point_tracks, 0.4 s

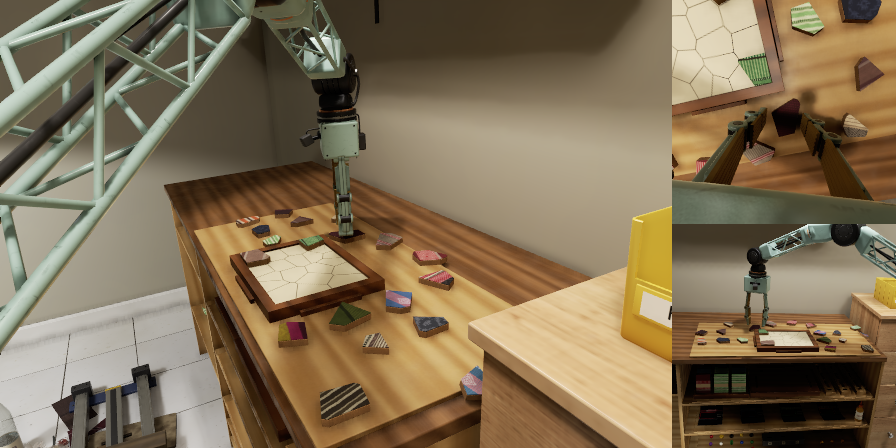R 19 -9 1135, 7 94 33, -8 -33 94, 69. Base. Camera 1230, -7 -94 -33
0: (339.5, 170.8, 1.095)
1: (344.8, 225.3, 1.093)
2: (341.1, 213.6, 1.176)
base: (0.000, 0.000, 0.000)

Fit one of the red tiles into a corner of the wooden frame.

0: (339.5, 177.8, 1.101)
1: (344.6, 232.1, 1.099)
2: (341.2, 219.9, 1.183)
